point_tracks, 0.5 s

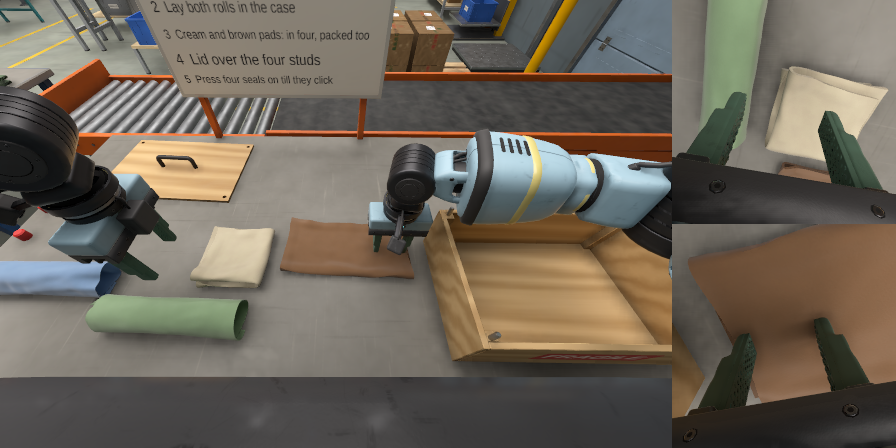R 120 50 535, 1 61 80, -100 -3 4, 48. L -286 48 385, 0 59 81, 1 -81 59, 60. Base. Head 0 53. Camera 479, 0 -60 -80
0: (399.7, 210.5, 0.440)
1: (404.3, 245.9, 0.534)
2: (373.3, 244.9, 0.536)
10: (96.5, 203.5, 0.288)
11: (167.0, 232.1, 0.408)
12: (144.6, 276.1, 0.361)
base: (0.000, 0.000, 0.000)
head: (0.001, 0.925)

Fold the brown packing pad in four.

0: (398.6, 212.9, 0.445)
1: (403.4, 247.4, 0.539)
2: (372.8, 246.5, 0.542)
10: (96.6, 203.4, 0.288)
11: (167.0, 232.1, 0.409)
12: (144.6, 276.1, 0.361)
